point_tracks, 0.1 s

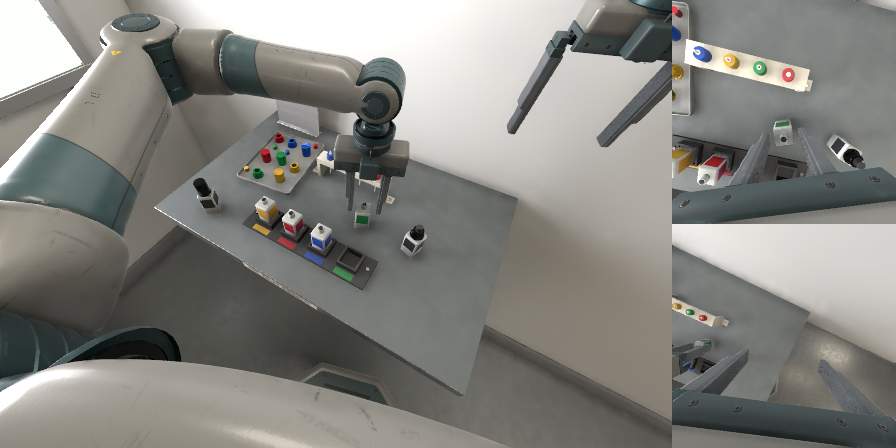R 364 -153 439, 0 58 81, 97 20 -14, 128. L 63 -42 602, 0 58 81, 99 13 -10, 52. Base. Camera 537, 0 -58 -81
0: (622.7, 47.2, 0.341)
1: (510.5, 122.6, 0.449)
2: (609.6, 136.2, 0.428)
10: (368.7, 163.5, 0.504)
11: (379.7, 206.4, 0.598)
12: (347.3, 202.4, 0.605)
base: (0.000, 0.000, 0.000)

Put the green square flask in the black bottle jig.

0: (622.5, 47.1, 0.341)
1: (510.4, 122.6, 0.449)
2: (609.6, 136.1, 0.428)
10: (367.7, 170.3, 0.518)
11: (378.6, 211.1, 0.612)
12: (347.0, 207.2, 0.619)
